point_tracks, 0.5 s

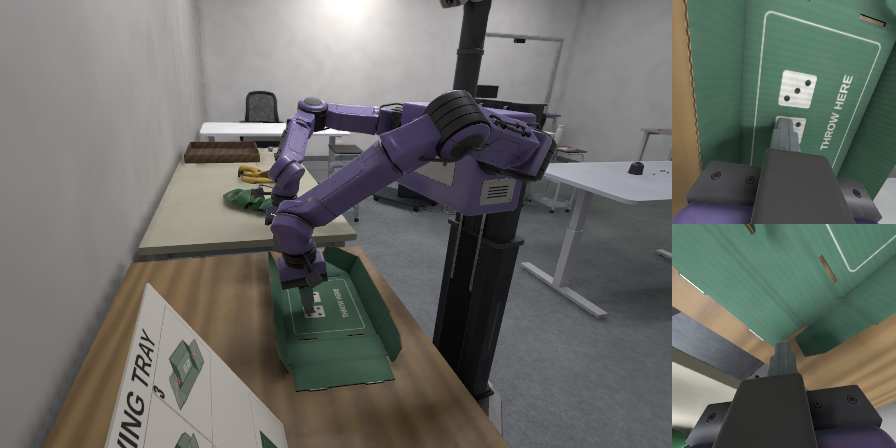R -155 63 1064, -14 93 34, -34 28 -90, 0. L -60 178 853, 9 86 49, 98 -18 12, 0. Base. Camera 495, 4 -93 -36
0: (282.3, 204.6, 1.023)
1: (279.7, 245.1, 1.073)
2: (276.2, 247.5, 1.055)
10: (299.9, 259.5, 0.794)
11: (312.0, 303.5, 0.855)
12: (303.0, 305.4, 0.852)
base: (0.000, 0.000, 0.000)

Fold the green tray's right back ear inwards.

0: (272.7, 213.4, 0.974)
1: (266.2, 255.0, 1.022)
2: (263.8, 257.9, 1.003)
10: (300.4, 265.6, 0.797)
11: (313.0, 308.7, 0.858)
12: (304.1, 310.6, 0.855)
